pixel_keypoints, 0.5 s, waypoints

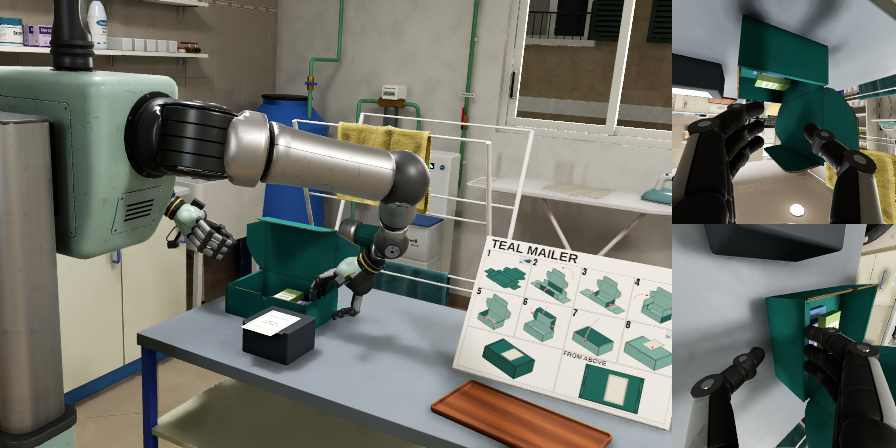R -18 188 1573, -60 64 49, -64 -74 19, 44, tips 0 -31 144, 23 30 146, 0 30 146, -23 30 146. L -275 52 1686, 82 57 2, 16 -26 95, 44, tips 0 32 145, 23 -30 146, 0 -30 146, -23 -30 147. Base. Camera 639, 5 -97 -25

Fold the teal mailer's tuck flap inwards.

R521579501498638501485615500t500500500i500491499m500492500r500493500 L349488506392524506382534501t500500500i500500500m500500500r500500500 B500500500
